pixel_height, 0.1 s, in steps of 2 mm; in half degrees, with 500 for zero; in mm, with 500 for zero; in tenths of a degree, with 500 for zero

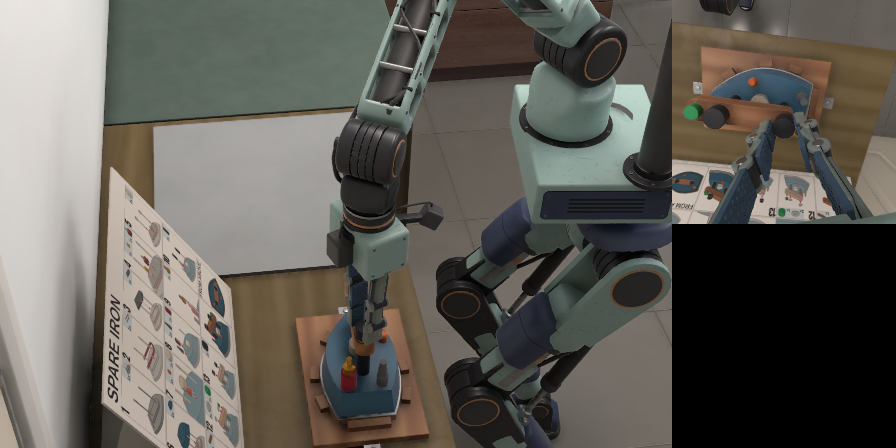R 44 1043 982, 0 100 0, 49 0 -87, 26. Base. Camera 1988, 0 66 75, 100 -1 0

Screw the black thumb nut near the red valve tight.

R364319473500500500488 B500500500
